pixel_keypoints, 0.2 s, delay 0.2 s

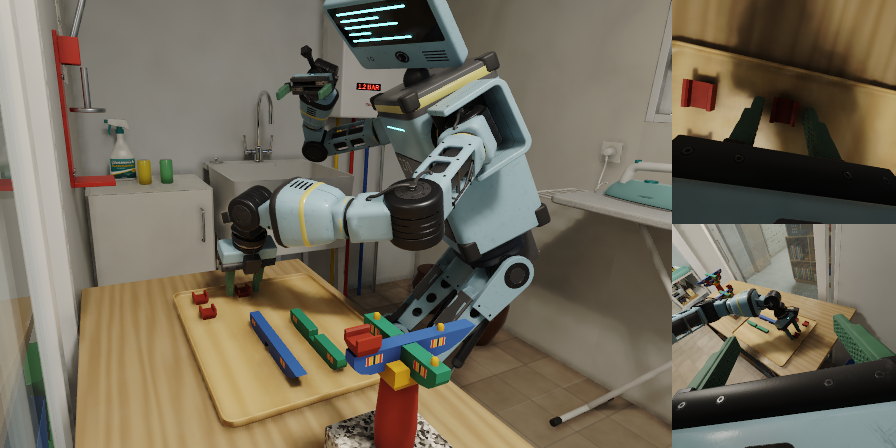R -96 -346 1183, -29 55 -78, -95 -8 30, 110. L -202 137 958, -21 81 55, 89 -8 45, 46. Base. Camera 1179, 4 -96 -27

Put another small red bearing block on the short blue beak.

R478287500 L412528500412591491400594510 B500500500
